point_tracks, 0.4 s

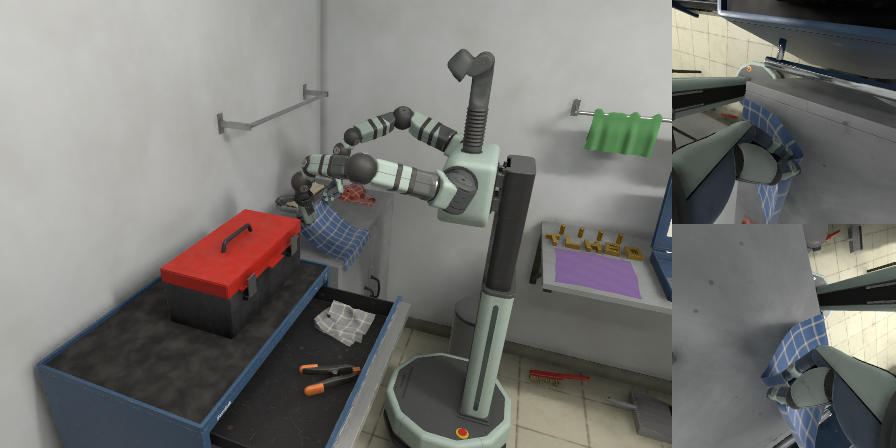R -45 -103 1838, -76 63 18, 65 76 8, 0, tips 13 32 105, 18 41 105, 3 38 106, -11 39 102. L -131 -9 1641, -42 26 87, -64 -76 -8, 0, tips 13 -32 105, 18 -42 106, 3 -39 106, -10 -38 103. Base. Camera 1734, 2 -90 -44
0: (346.4, 178.2, 1.816)
1: (322.2, 195.5, 1.837)
2: (325.4, 199.3, 1.839)
3: (0.013, 0.032, 0.105)
4: (0.018, 0.041, 0.105)
5: (0.003, 0.038, 0.106)
6: (-0.011, 0.039, 0.102)
10: (311.0, 211.0, 1.536)
11: (296.8, 218.3, 1.640)
12: (300.5, 222.5, 1.642)
13: (0.013, -0.032, 0.105)
14: (0.018, -0.042, 0.106)
15: (0.003, -0.039, 0.106)
16: (-0.010, -0.038, 0.103)
base: (0.000, 0.000, 0.000)

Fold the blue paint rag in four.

0: (345.2, 179.1, 1.821)
1: (321.0, 196.4, 1.842)
2: (324.2, 200.2, 1.844)
3: (0.014, 0.047, 0.100)
4: (0.017, 0.033, 0.102)
5: (0.004, 0.034, 0.103)
10: (306.9, 210.6, 1.542)
11: (293.1, 217.9, 1.646)
12: (296.7, 222.1, 1.647)
13: (0.014, -0.046, 0.101)
14: (0.017, -0.034, 0.102)
15: (0.003, -0.034, 0.104)
16: (-0.010, -0.038, 0.102)
